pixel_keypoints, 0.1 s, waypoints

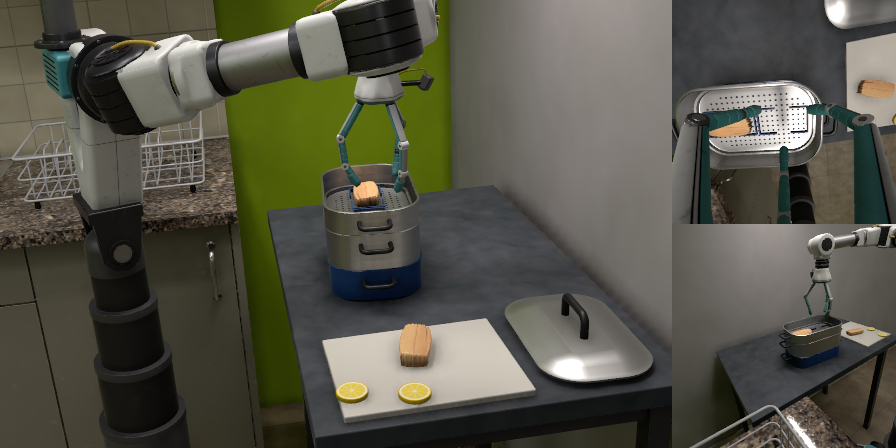R 85 -81 1496, 7 92 37, -52 35 -78, 80, tips 0 -46 199, 40 23 200, -40 23 199. Base. Camera 1527, -7 -93 -37

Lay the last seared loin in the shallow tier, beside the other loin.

R551349456569436459539465455t500500500i500499499m500500500 B500500500
